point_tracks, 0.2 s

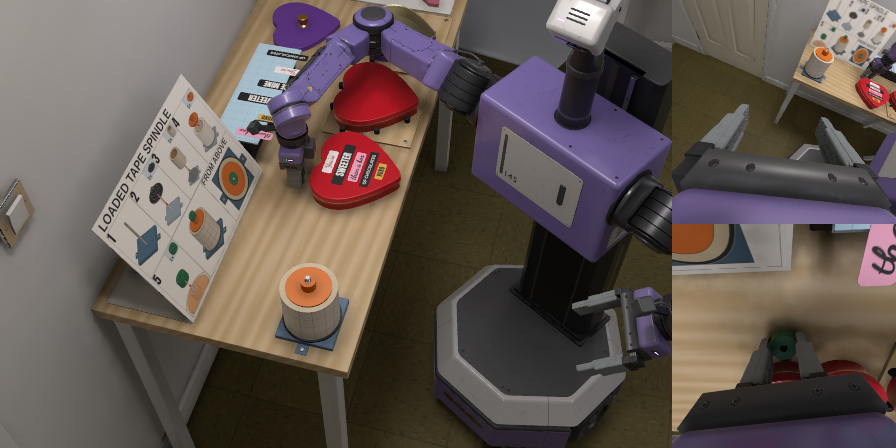R -87 -107 1982, 4 61 79, 14 -79 60, 34. L 388 178 1376, -76 29 58, 7 -85 52, 94. Base. Camera 1524, -4 -61 -79
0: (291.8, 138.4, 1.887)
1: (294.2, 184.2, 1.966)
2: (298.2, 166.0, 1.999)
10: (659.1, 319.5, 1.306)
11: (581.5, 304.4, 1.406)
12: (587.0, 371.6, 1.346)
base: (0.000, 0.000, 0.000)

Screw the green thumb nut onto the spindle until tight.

0: (289.9, 124.6, 1.850)
1: (293.9, 166.1, 1.939)
2: (295.1, 159.2, 1.951)
10: (659.3, 319.6, 1.306)
11: (581.7, 304.5, 1.406)
12: (587.1, 371.6, 1.346)
